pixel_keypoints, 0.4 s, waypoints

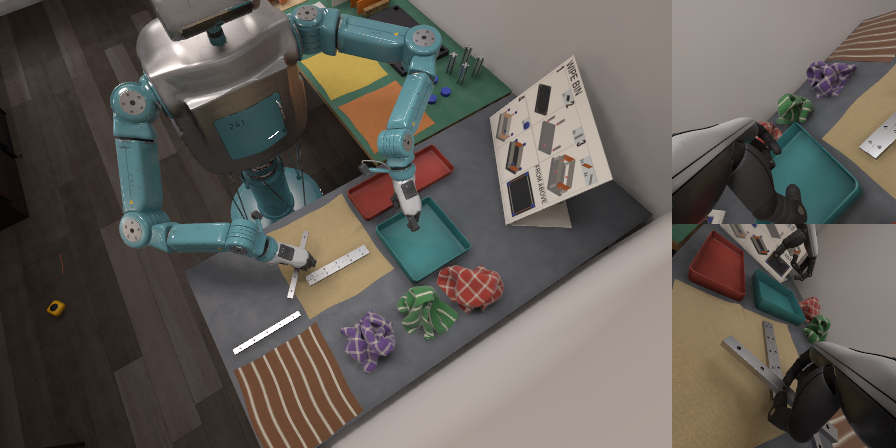R -105 117 1023, 4 44 90, 98 14 -12, 4, tips 18 34 106, 18 60 107, 7 45 62. L 184 -18 1000, 4 44 90, -45 -80 41, 32, tips 15 -15 109, 15 -79 109, 6 -44 74. Base. Camera 1781, -5 -44 -90

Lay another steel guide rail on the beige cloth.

R477535503480557503484561501t500505498i500496498m500500500 L572456500t500500500i500500500m500500500 B500500500
